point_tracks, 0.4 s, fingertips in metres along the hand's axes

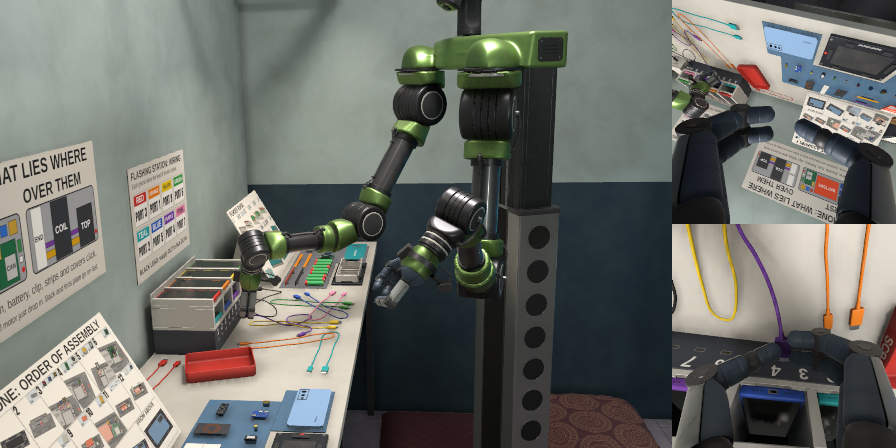R -251 257 1901, -13 96 26, 11 28 -96, 7, tips 0 -12 129, 12 12 131, -12 12 131. L 81 145 1329, -64 61 46, -17 47 -86, 20, tips 0 19 129, 12 -17 130, -12 -17 130. Base. Camera 735, -3 -97 -23
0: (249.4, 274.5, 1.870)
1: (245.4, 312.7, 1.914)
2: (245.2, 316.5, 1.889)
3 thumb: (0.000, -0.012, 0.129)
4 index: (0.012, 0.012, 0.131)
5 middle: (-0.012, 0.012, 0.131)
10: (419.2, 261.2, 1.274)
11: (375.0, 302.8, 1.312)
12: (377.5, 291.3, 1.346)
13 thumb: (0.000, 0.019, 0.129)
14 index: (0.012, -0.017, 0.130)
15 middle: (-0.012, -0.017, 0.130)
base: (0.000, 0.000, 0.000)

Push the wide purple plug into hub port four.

0: (248.7, 284.4, 1.871)
1: (244.2, 320.8, 1.921)
2: (242.6, 324.1, 1.902)
3 thumb: (0.000, 0.003, 0.118)
4 index: (0.012, 0.000, 0.124)
5 middle: (-0.012, -0.001, 0.123)
10: (419.1, 261.3, 1.274)
11: (375.0, 302.9, 1.312)
12: (377.5, 291.2, 1.347)
